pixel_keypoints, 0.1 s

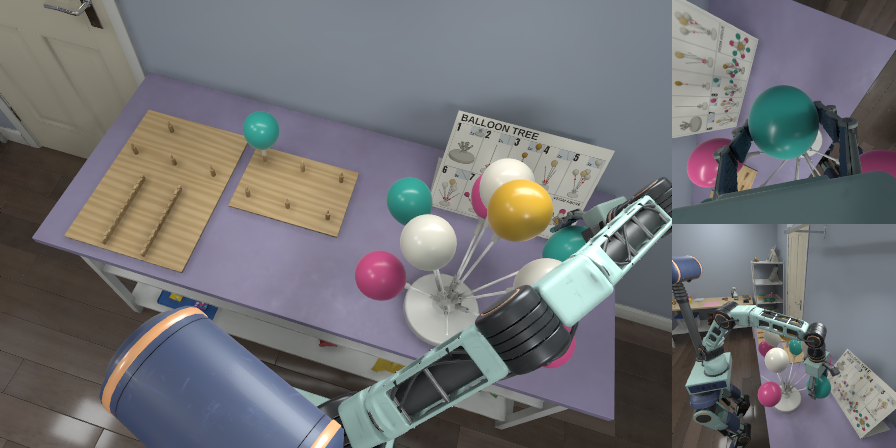R 517 54 1031, -2 31 95, 33 90 -28, 96. Base. Camera 1225, 5 -49 -87

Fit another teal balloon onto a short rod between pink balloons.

R761515506720505504742572506 B500500500
